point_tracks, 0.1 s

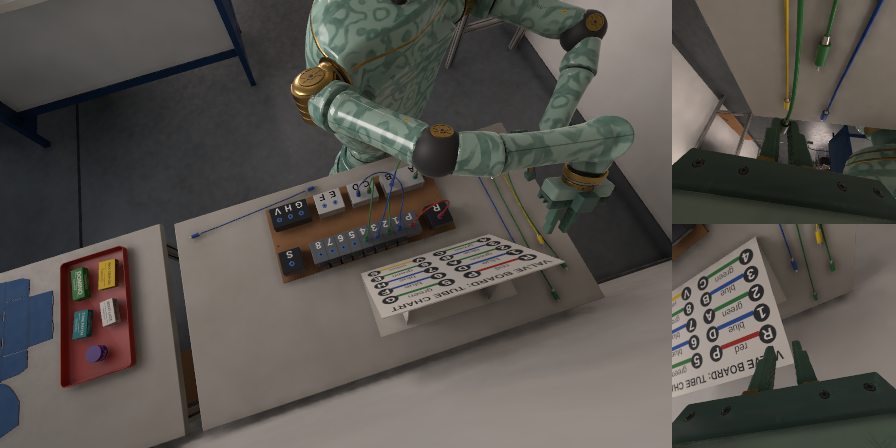R 488 6 699, 9 75 66, 100 -8 -3, 24. L 526 -252 1003, 1 -29 96, -99 10 4, 12. Base. Camera 1801, -7 -33 -94
0: (578.4, 180.5, 0.620)
1: (545.6, 226.6, 0.700)
2: (565.7, 225.0, 0.699)
10: (521.9, 145.9, 0.888)
11: (495.7, 144.1, 1.004)
12: (505.9, 143.0, 1.002)
base: (0.000, 0.000, 0.000)

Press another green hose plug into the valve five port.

0: (578.3, 180.4, 0.621)
1: (545.4, 226.5, 0.701)
2: (565.5, 224.8, 0.699)
10: (521.9, 145.8, 0.888)
11: (497.6, 143.9, 1.003)
12: (504.0, 143.2, 1.003)
